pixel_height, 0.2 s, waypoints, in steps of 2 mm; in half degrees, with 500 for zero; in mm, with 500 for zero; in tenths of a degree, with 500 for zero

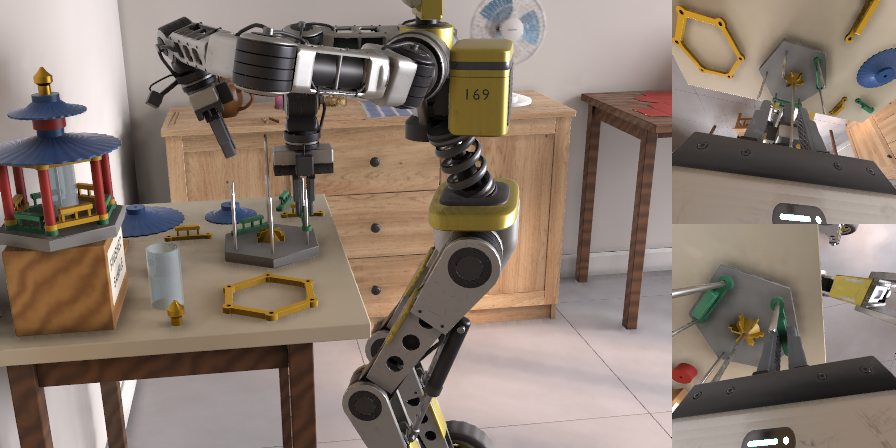R -72 479 1479, -1 100 0, 99 1 12, 11. L -203 345 1432, 34 94 5, -14 0 99, 37. Base. Camera 1358, -1 33 94, 100 2 0

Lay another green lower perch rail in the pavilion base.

R304218429500500500489 L228146507 B500500500
